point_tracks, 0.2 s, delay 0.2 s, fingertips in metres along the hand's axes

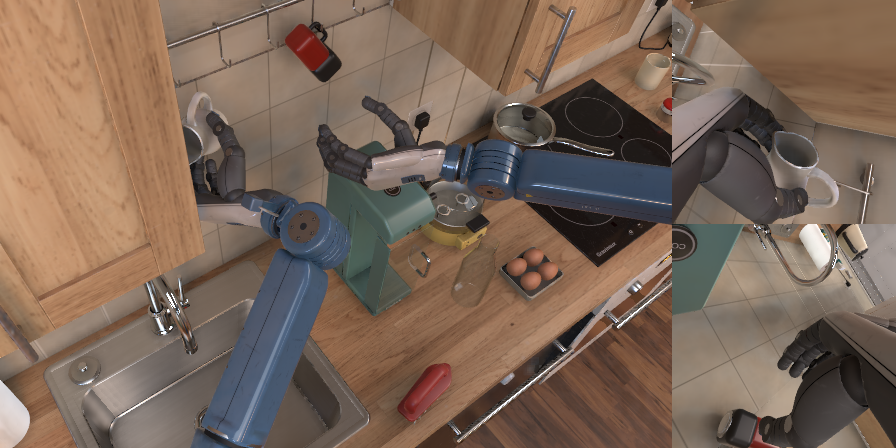R 26 -185 1137, -60 -73 32, -77 64 1, 72, tips 21 20 176, 30 113 178, 5 113 178, -18 114 173, -39 116 155. L -222 -137 999, -36 -87 34, 76 -48 -43, 59, tips 22 -25 177, 30 -104 178, 6 -108 178, -18 -102 172, -39 -103 155. Camera 1330, 6 -60 -80
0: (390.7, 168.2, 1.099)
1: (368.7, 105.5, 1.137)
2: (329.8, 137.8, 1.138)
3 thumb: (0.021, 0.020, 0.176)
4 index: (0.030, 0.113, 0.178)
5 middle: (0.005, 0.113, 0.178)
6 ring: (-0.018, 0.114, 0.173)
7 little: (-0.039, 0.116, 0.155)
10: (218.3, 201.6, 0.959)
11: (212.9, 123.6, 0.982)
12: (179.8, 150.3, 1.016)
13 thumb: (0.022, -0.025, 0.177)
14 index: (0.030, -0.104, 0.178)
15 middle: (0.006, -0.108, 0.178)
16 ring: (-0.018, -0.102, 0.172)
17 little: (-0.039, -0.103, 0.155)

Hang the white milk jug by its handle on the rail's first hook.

0: (390.5, 168.4, 1.100)
1: (368.6, 105.6, 1.137)
2: (329.6, 137.9, 1.138)
3 thumb: (0.021, 0.019, 0.176)
6 ring: (-0.018, 0.114, 0.172)
10: (207.2, 189.1, 0.968)
11: (200.5, 112.6, 0.987)
12: (174.3, 132.9, 1.018)
13 thumb: (0.024, -0.057, 0.170)
14 index: (0.030, -0.087, 0.174)
15 middle: (0.006, -0.097, 0.176)
16 ring: (-0.018, -0.098, 0.172)
17 little: (-0.039, -0.104, 0.155)
